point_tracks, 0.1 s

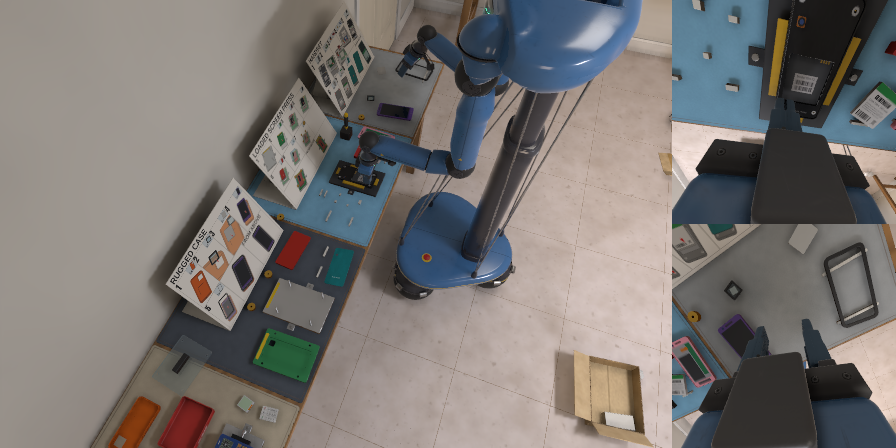R 297 -661 2004, -23 29 93, 65 -67 37, 50. L 122 -172 1826, 2 51 86, 37 -80 47, 2. Base. Camera 1518, -4 -52 -85
0: (415.4, 51.3, 1.892)
1: (399.5, 73.3, 1.991)
2: (409.2, 64.4, 2.017)
10: (367.4, 159.5, 1.723)
11: (367.2, 176.7, 1.831)
12: (365.3, 181.0, 1.821)
base: (0.000, 0.000, 0.000)

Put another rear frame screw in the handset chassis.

0: (415.4, 51.2, 1.892)
1: (399.6, 73.2, 1.991)
2: (409.2, 64.4, 2.016)
10: (367.3, 160.3, 1.724)
11: (367.5, 178.0, 1.831)
12: (365.8, 181.8, 1.821)
